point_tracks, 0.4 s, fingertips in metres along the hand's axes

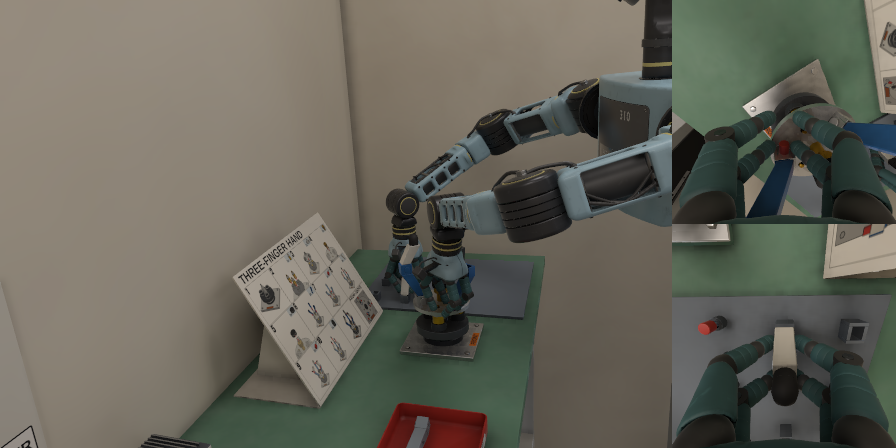R 186 159 1569, 9 96 28, -93 -2 37, 15, tips 19 -15 131, 19 16 131, -19 7 128, -19 -5 127. L 231 171 1272, 6 89 45, -62 -32 72, 16, tips 19 16 131, 19 -16 131, -19 -17 131, -19 15 131. Base. Camera 674, -10 -95 -29
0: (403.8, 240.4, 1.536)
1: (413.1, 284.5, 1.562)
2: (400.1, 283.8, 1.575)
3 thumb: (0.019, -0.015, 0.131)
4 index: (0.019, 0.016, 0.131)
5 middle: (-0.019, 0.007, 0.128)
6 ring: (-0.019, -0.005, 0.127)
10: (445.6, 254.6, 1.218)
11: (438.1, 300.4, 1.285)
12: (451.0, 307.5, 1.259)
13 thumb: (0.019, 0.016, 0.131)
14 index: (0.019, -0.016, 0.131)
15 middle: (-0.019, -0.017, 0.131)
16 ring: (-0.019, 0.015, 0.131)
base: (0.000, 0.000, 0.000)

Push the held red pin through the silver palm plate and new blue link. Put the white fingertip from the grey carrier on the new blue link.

0: (403.4, 234.2, 1.531)
1: (410.0, 278.5, 1.560)
2: (402.3, 278.0, 1.568)
3 thumb: (0.019, -0.001, 0.126)
4 index: (0.019, -0.005, 0.122)
5 middle: (-0.019, -0.003, 0.123)
6 ring: (-0.019, 0.004, 0.123)
10: (445.4, 248.7, 1.213)
11: (437.8, 295.1, 1.279)
12: (450.9, 302.1, 1.253)
13 thumb: (0.019, 0.017, 0.131)
16 ring: (-0.019, 0.019, 0.131)
